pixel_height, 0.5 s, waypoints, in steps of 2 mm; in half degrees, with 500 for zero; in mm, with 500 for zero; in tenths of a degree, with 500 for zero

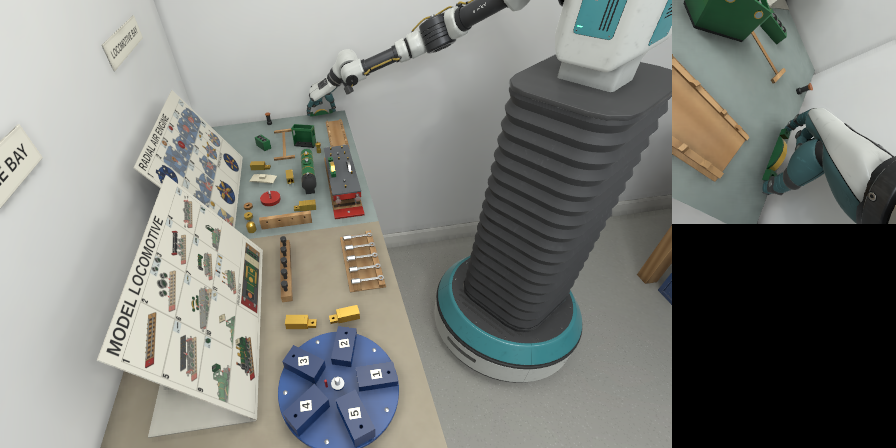R -113 679 1403, -9 94 33, -98 -2 -21, 60, tips 15 -5 124, 15 94 126, 7 45 62, -10 42 56, -22 42 51. Base. Camera 1553, -5 67 74, 100 8 0

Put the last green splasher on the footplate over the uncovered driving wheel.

R316096470500494500485t501519502i501481501m500500500r500500500l500500500 B500500500
